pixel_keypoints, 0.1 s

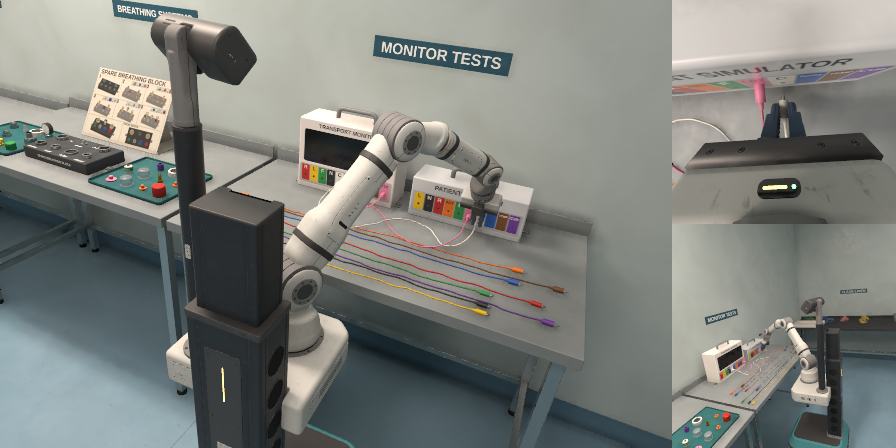R 441 -8 1511, 11 63 77, 90 27 -35, 11. Base. Camera 1557, 7 -88 -47

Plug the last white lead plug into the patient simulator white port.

R644455503636493502643495504 B500500500
